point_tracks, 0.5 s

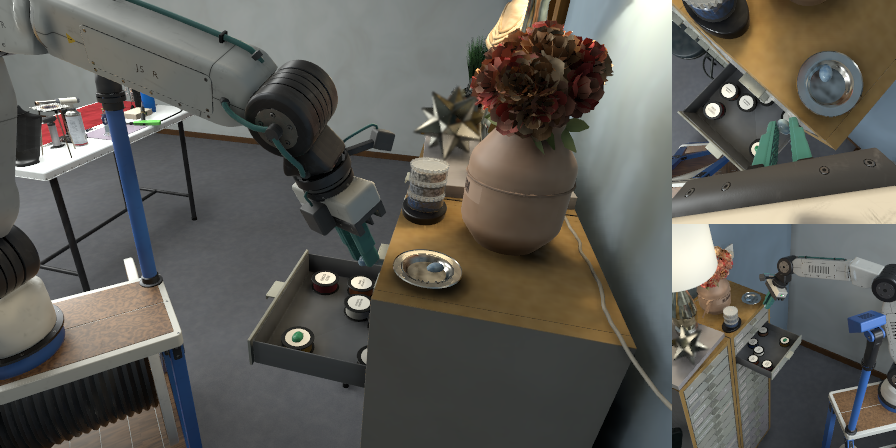R 37 39 600, 37 72 58, 62 27 -74, 16. Camera 519, 2 -88 -47
0: (328.8, 183.1, 0.531)
1: (353.9, 247.5, 0.614)
2: (371.6, 256.1, 0.587)

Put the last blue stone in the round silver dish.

0: (356.5, 179.9, 0.491)
1: (396.3, 237.5, 0.575)
2: (410.0, 249.4, 0.549)
